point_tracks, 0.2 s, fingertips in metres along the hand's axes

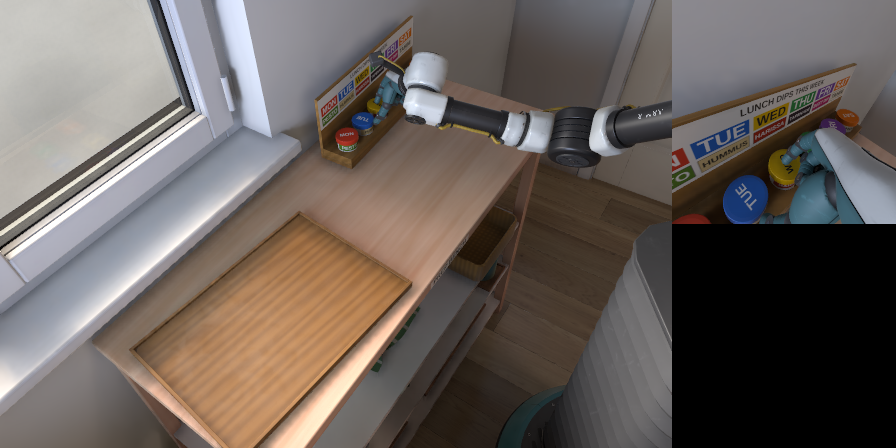R 99 -270 1290, -39 57 72, 9 -76 64, 40, tips 15 9 124, 17 85 125, 6 43 74, -10 40 65, -22 39 60. Base. Camera 848, -8 -67 -74
0: (402.0, 68.3, 1.203)
1: (377.0, 116.1, 1.270)
2: (377.9, 100.0, 1.309)
3 thumb: (0.015, 0.009, 0.124)
4 index: (0.017, 0.085, 0.125)
5 middle: (0.006, 0.043, 0.074)
6 ring: (-0.010, 0.040, 0.065)
7 little: (-0.022, 0.039, 0.060)
base: (0.000, 0.000, 0.000)

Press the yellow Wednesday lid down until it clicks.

0: (402.4, 79.0, 1.223)
1: (378.5, 126.3, 1.288)
2: (379.4, 110.6, 1.329)
4 index: (0.015, 0.085, 0.126)
6 ring: (-0.010, 0.041, 0.066)
7 little: (-0.021, 0.039, 0.059)
